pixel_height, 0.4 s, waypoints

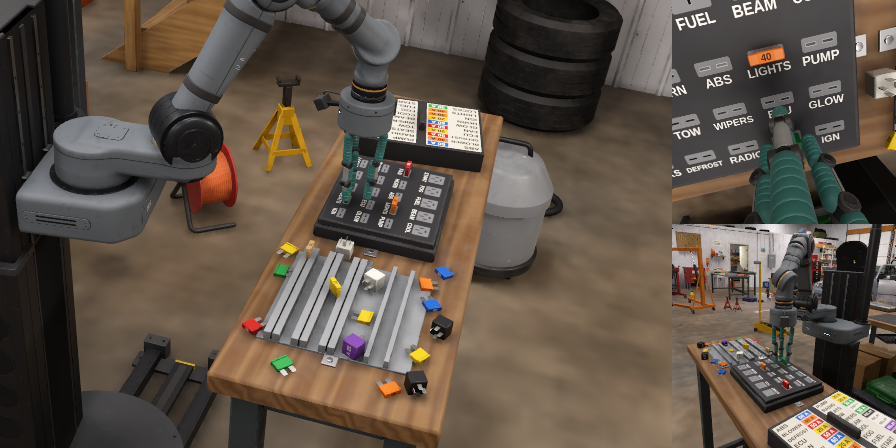R 130 866 1423, 0 100 0, 28 0 -96, 34. Base. Camera 927, 6 55 83, 99 -11 0

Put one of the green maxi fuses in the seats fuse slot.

R354189061500500500515 B500500500
